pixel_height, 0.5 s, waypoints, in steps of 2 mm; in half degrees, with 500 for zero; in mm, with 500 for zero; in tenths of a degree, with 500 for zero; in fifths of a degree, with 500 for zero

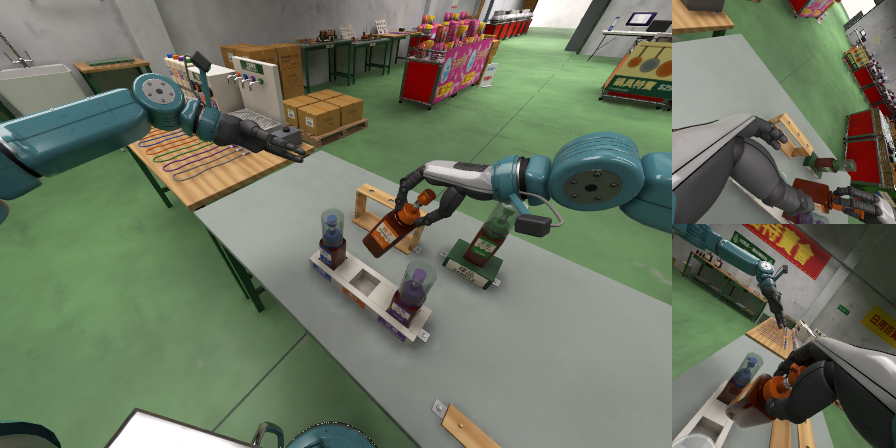R 138 272 310, -36 92 15, -61 -36 70, 27, tips 15 24 124, 25 66 126, 6 66 125. L -93 211 428, 91 17 -37, -18 -64 -75, 80, tips 15 1 125, 24 -94 125, 7 -95 126. Base. Head 12 45. Camera 1342, 0 70 71, 100 0 0

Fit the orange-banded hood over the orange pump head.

R423206541512507541485t503527492i497486495m500489496 L289149566500500500499t500500500i500500500m500500500
